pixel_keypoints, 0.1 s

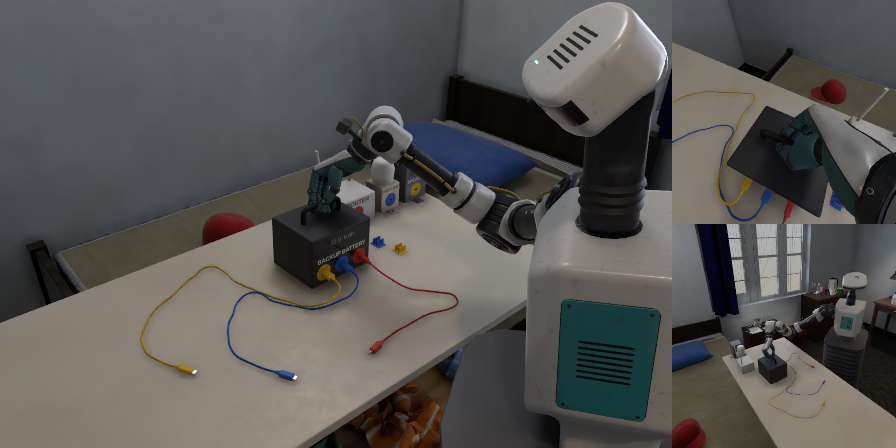R -33 -33 1275, -23 97 4, -74 -20 64, 0, tips 17 46 121, 20 60 126, 4 48 122, -12 50 121, -27 51 109. Base. Camera 767, -1 -86 -51

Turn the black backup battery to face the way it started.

R494392488487476486480474485t506537473i499468483m500493496r500501500l500499500 B500500500
